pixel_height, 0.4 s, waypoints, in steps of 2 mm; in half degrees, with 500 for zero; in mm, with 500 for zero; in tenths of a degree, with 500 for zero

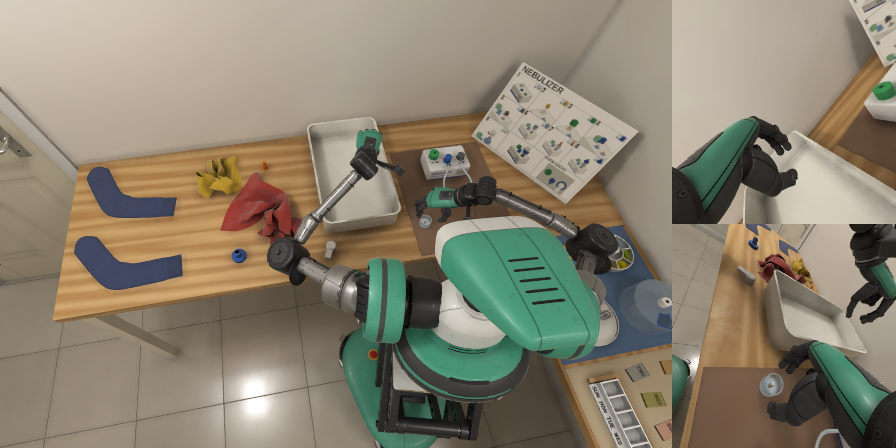R 322 1067 608, -1 100 1, -93 -1 37, 52, tips 15 13 124, 24 80 126, 6 80 125, -10 40 66, -22 39 60. L 131 976 810, 2 90 43, -23 42 -88, 28, tips 16 -25 124, 23 -68 125, 7 -69 126, -10 -40 66, -21 -39 60. Base. Camera 1997, 1 88 48, 100 -1 0

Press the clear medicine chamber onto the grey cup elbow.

R429216463499500500499t500501500i500500500m500500500r500500500l500500500 L371148510500500500501t500500500i500500500m500500500r500500500l500500500 B500500500
